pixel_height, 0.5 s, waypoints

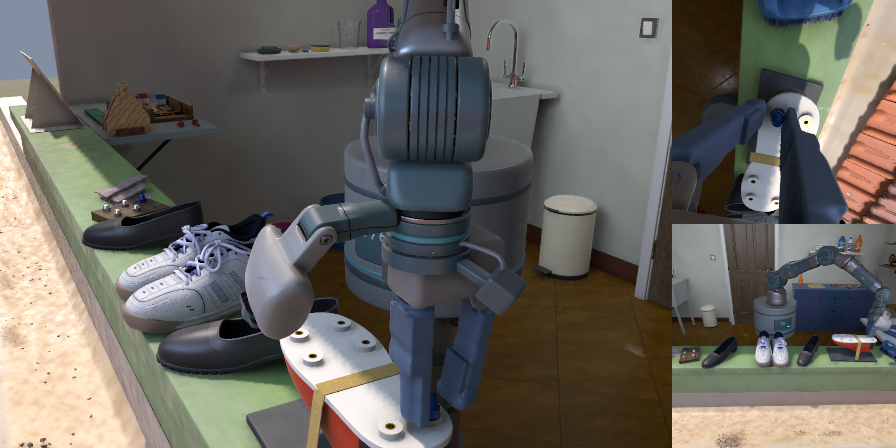R 68 327 480, 0 100 1, -91 0 -41, 24. Base. Camera 470, 0 33 95, 100 1 0

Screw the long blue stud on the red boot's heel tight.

R427408144501398499500 B500500500
